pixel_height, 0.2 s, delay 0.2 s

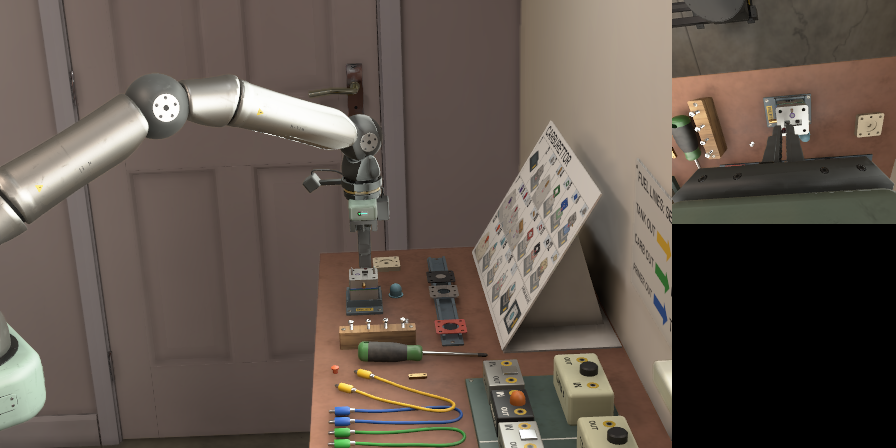R 13 756 1819, 0 100 0, 1 0 100, 6. Base. Camera 845, -2 35 94, 100 5 0

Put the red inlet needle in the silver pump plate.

R363252094500500500501
